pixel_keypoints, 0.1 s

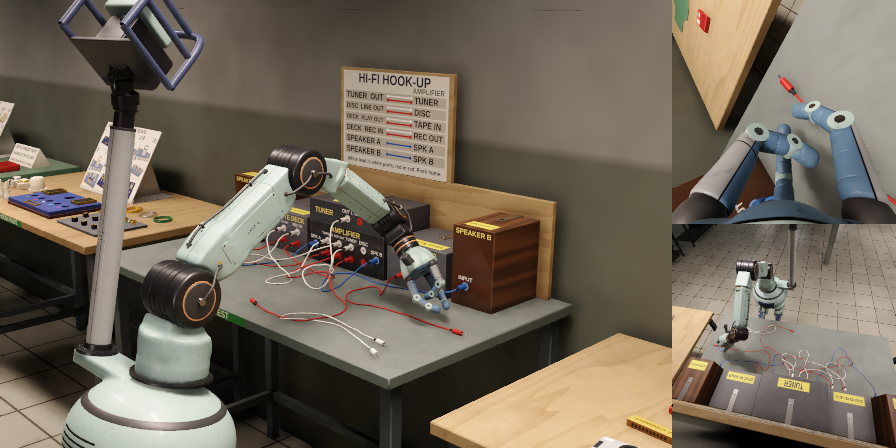R 252 188 2081, 50 81 -32, -51 57 64, 28, tips 0 28 102, 16 9 146, -17 9 147. Base. Camera 745, 0 -97 -24

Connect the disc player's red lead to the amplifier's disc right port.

R579557500609614497600627496t500500500i500500500m500500499 B500500500
